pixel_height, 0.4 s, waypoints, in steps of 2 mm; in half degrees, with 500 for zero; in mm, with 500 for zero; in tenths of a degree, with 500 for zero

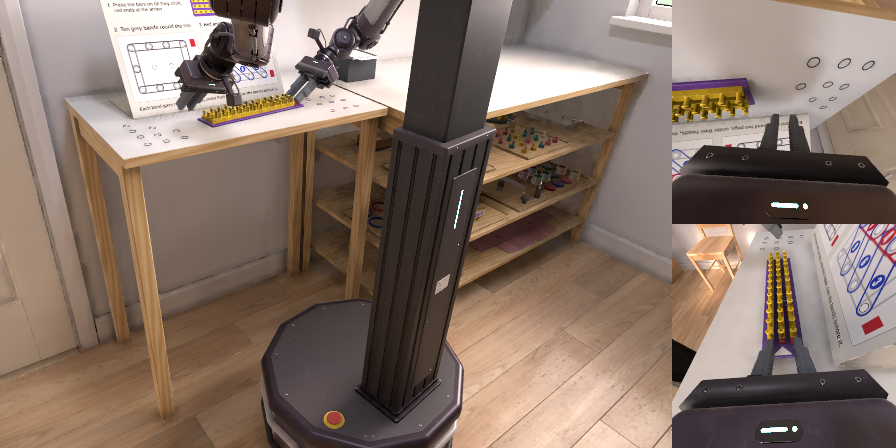R -85 397 1327, -58 58 -58, -71 -1 71, 27. L -310 360 1101, -58 73 37, -69 -20 -69, 14. Base. Camera 1216, 3 51 86, 100 -7 0

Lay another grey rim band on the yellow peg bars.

R294100404502500497501 L170116417497500502500 B500500500
